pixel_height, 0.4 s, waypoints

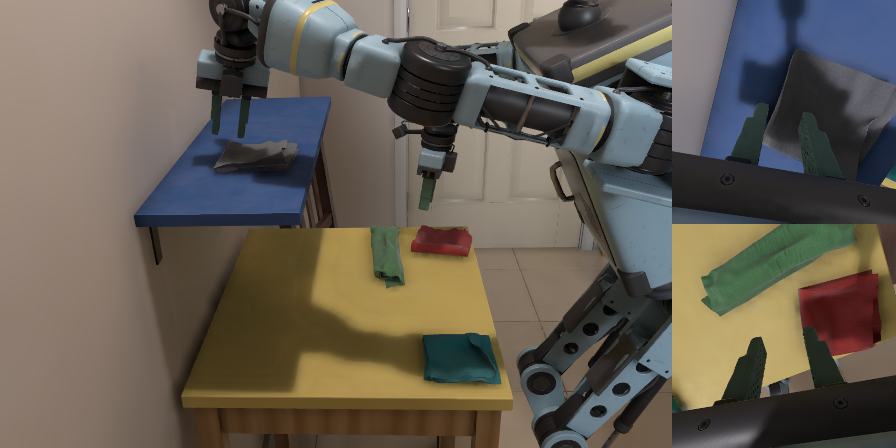R 166 573 1277, -15 99 0, 29 4 96, 37. L -194 325 1053, -22 96 17, 97 21 6, 31. Base. Camera 715, -2 44 90, 100 5 0

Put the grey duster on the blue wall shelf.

R425199142 L234125391502477497497 B500500500
